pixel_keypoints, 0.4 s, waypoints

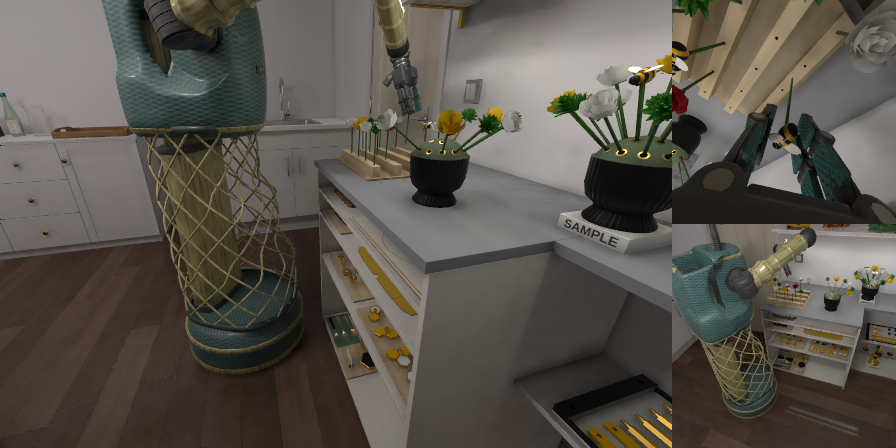R 287 -444 1156, 25 96 10, 76 -26 59, 30. Base. Camera 1146, -1 -92 -40

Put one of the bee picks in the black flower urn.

R582257349584315365590314365 B500500500
